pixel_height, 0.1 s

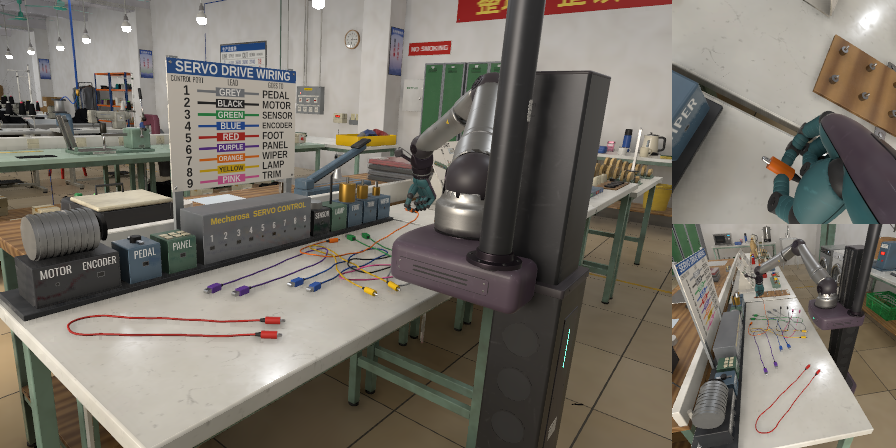R 269 350 1564, -37 92 -15, 65 38 66, 3, tips 18 33 107, 18 57 108, 6 45 63, -10 43 56, -22 42 51. Base. Camera 403, 1 25 97, 100 -4 0

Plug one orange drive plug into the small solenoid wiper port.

R409212053500499500497t500504498i501494497m500500501r500500500l500500500 B500500500
